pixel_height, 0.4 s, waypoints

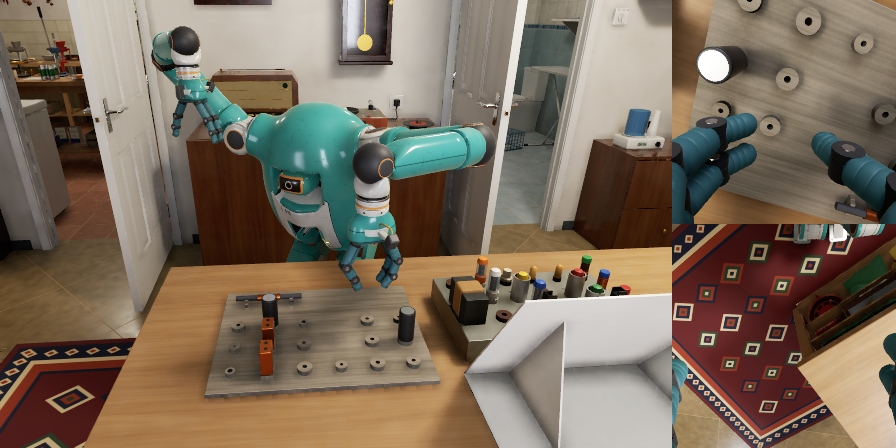R -379 295 1233, 0 100 0, 89 0 -46, 126, tips 0 -75 146, 12 74 147, -12 74 147. L 66 465 759, 1 100 1, -93 1 -37, 36, tips 0 27 145, 12 -26 146, -12 -26 147. Base. Camera 610, 0 41 91, 100 0 0

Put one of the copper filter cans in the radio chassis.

R195133314500500500500 L292293131499523501501t500499500i500500500m500500500 B500500500
